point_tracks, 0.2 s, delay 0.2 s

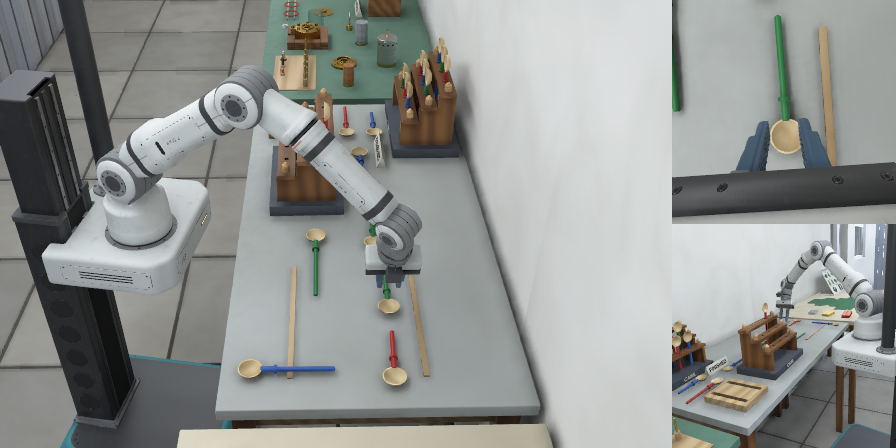R 114 123 1573, -2 53 85, 100 -1 3, 30. Base. Camera 1969, 0 -80 -60
0: (392.9, 252.9, 1.471)
1: (376.5, 280.5, 1.573)
2: (399.6, 280.3, 1.574)
base: (0.000, 0.000, 0.000)

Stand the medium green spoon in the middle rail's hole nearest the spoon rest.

0: (392.6, 255.5, 1.479)
1: (376.4, 282.9, 1.580)
2: (399.4, 282.7, 1.582)
